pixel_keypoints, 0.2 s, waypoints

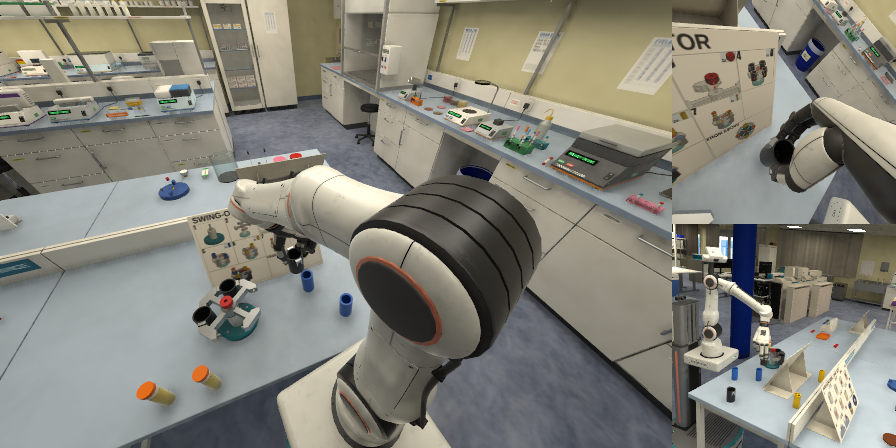R -136 101 728, -13 80 58, 68 -36 64, 44, tips 22 36 176, 34 100 178, 9 101 177, -14 61 79, -31 59 72. Base. Camera 759, 0 -73 -68

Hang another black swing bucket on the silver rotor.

R443513451436563462450553448t502525493i498487497m499487496r500500500l501499500 B500500500
